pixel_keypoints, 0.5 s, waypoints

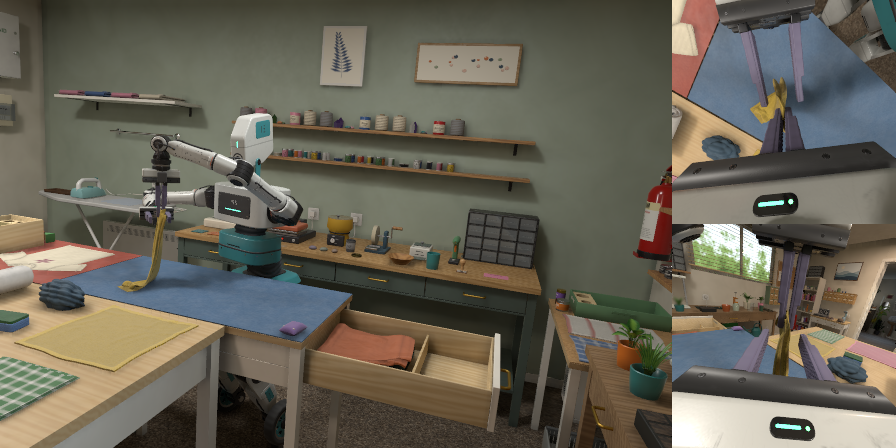R -668 -17 1804, 42 19 -89, -90 1 -43, 56. L -653 -38 1774, -7 98 17, 90 -1 43, 5. Base. Camera 724, 8 -98 -17

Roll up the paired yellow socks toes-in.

R322484500 L325434519327481517323481520 B500500500
